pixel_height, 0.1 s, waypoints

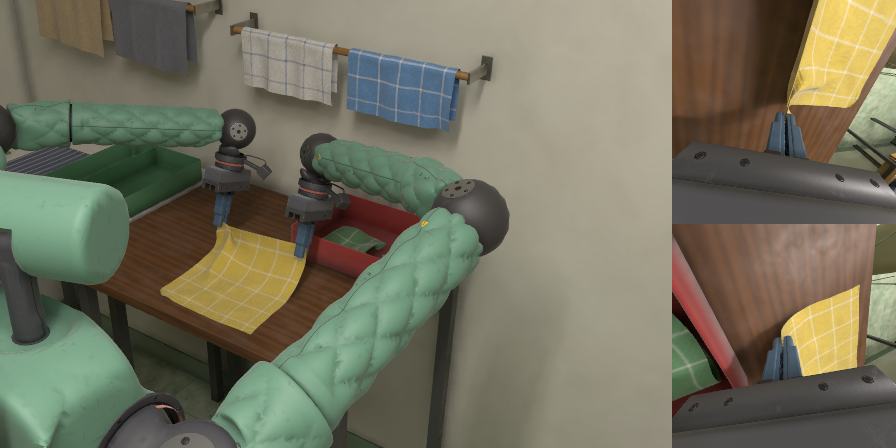R -59 830 1386, -19 94 -28, -52 -34 -78, 2. L -245 828 1511, -18 94 -28, -51 -33 -79, 2. Camera 903, 1 48 88, 100 -2 0

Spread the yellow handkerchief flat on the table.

R297251078507500495501 L216220081507500499501
